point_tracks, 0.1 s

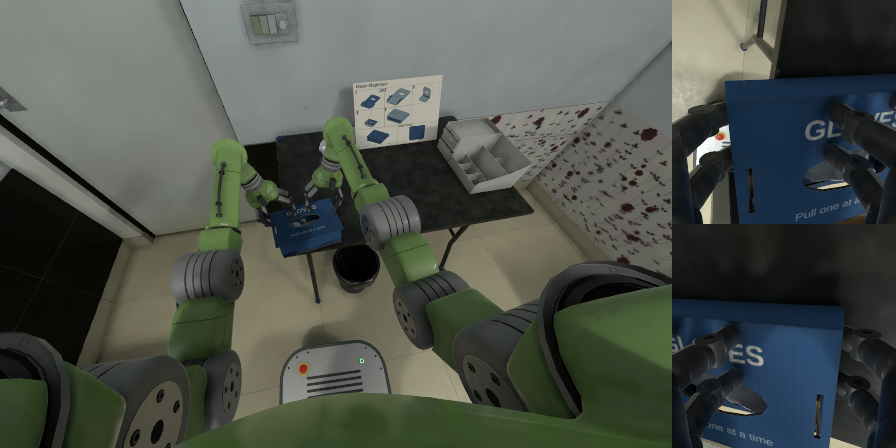R -53 -67 786, -24 71 66, 92 -6 40, 60, tips 19 -38 147, 18 38 146, -18 38 146, -18 -41 147. L -184 -29 761, 33 55 77, 89 -45 -5, 59, tips 18 38 146, 18 -37 146, -18 -37 147, -18 40 147. Base. Head -7 56. Camera 1407, 0 -56 -83
0: (327.4, 174.3, 0.707)
1: (308.6, 204.0, 0.770)
2: (330.5, 203.5, 0.802)
3: (0.019, -0.038, 0.147)
4: (0.018, 0.038, 0.146)
5: (-0.018, 0.038, 0.146)
6: (-0.018, -0.041, 0.147)
10: (259.3, 190.8, 0.668)
11: (290.5, 208.9, 0.759)
12: (269.9, 219.6, 0.763)
13: (0.018, 0.038, 0.146)
14: (0.018, -0.037, 0.146)
15: (-0.018, -0.037, 0.147)
16: (-0.018, 0.040, 0.147)
base: (0.000, 0.000, 0.000)
head: (-0.118, 0.979)

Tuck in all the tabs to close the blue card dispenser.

0: (327.4, 176.0, 0.705)
1: (310.3, 204.7, 0.775)
2: (328.0, 204.1, 0.801)
4: (0.018, 0.029, 0.146)
5: (-0.018, 0.030, 0.146)
6: (-0.018, -0.039, 0.147)
10: (260.4, 192.0, 0.667)
11: (289.3, 210.2, 0.760)
12: (272.5, 218.7, 0.764)
13: (0.018, 0.039, 0.146)
14: (0.018, -0.028, 0.145)
15: (-0.018, -0.028, 0.146)
16: (-0.018, 0.038, 0.147)
head: (-0.116, 0.979)
